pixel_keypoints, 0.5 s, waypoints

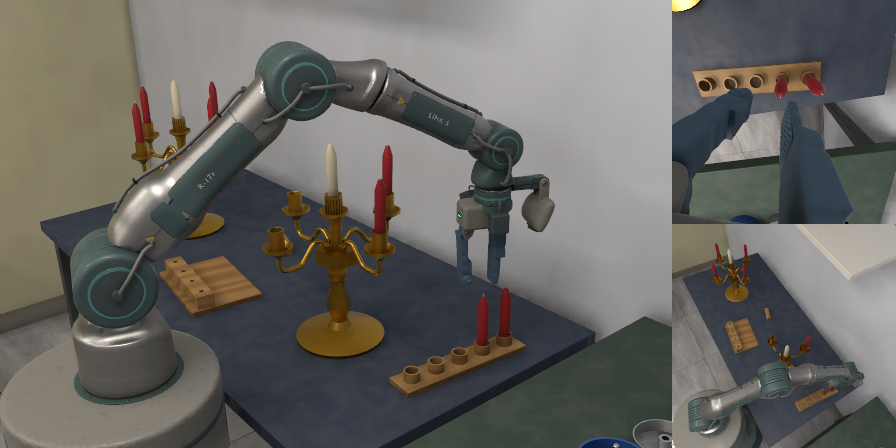R 281 93 1456, 4 92 39, 98 -10 15, 36. Base. Camera 841, -5 -92 -39

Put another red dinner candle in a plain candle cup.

R653550530638639529666633529
